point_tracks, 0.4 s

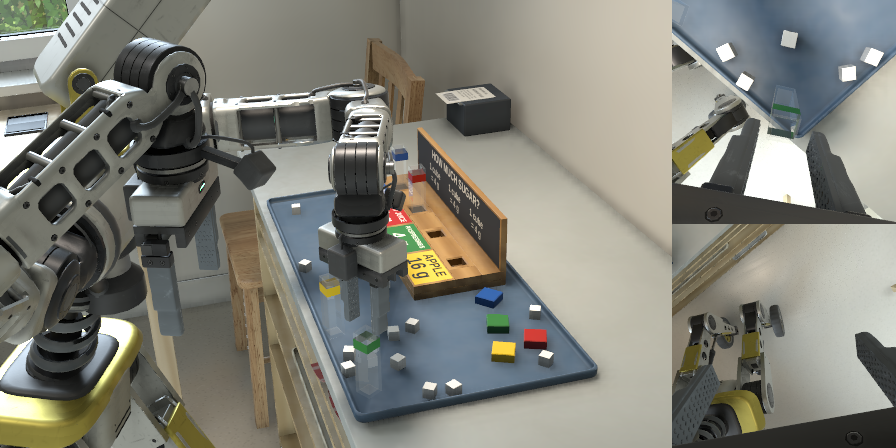R -138 61 898, 6 89 45, -16 45 -88, 110. L 38 119 1212, 6 89 45, 70 29 -66, 39. Base. Camera 1624, -6 -89 -45
0: (173.0, 171.6, 0.845)
1: (208.9, 254.4, 0.955)
2: (168.4, 324.1, 0.841)
10: (360.2, 233.1, 1.159)
11: (381.2, 324.0, 1.193)
12: (348.4, 307.9, 1.232)
base: (0.000, 0.000, 0.000)

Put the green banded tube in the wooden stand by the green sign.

0: (172.9, 171.3, 0.845)
1: (208.8, 254.2, 0.956)
2: (168.3, 323.9, 0.841)
10: (361.3, 252.3, 1.171)
11: (382.1, 341.7, 1.205)
12: (349.6, 325.3, 1.244)
